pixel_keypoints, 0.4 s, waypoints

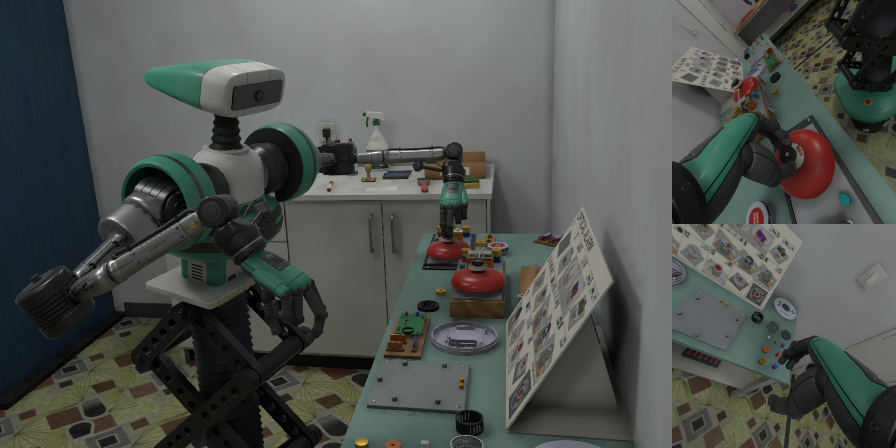R -66 167 1088, 7 96 28, 91 5 -40, 49, tips 15 14 124, 24 79 125, 6 79 125, -10 40 66, -21 39 60. L 311 21 1908, 7 96 28, 21 -28 93, 22, tips 15 -29 124, 24 -66 125, 6 -67 125, -10 -43 56, -22 -42 51. Base. Camera 648, -7 -96 -28

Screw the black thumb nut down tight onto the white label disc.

R451549500437652501478660499t500500500i500500500m500500500l500500498 L609447500608505502613513497t500502500i499498500m499498500r500501500l500500500 B500500500
